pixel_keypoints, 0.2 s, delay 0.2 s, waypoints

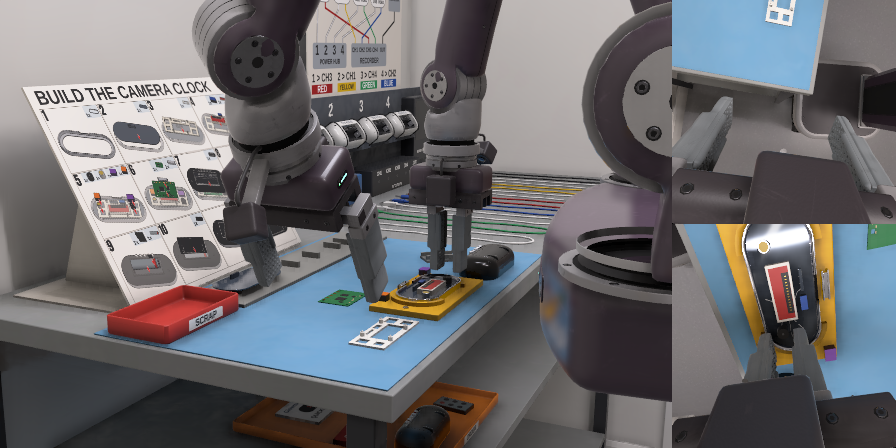R 145 47 1096, 0 98 20, -89 -9 45, 19. L -14 43 732, 22 76 61, 89 10 -44, 94. Base. Camera 1089, 0 -98 -20

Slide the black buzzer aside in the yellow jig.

R613420501623559502598555500 L447407500 B500501500
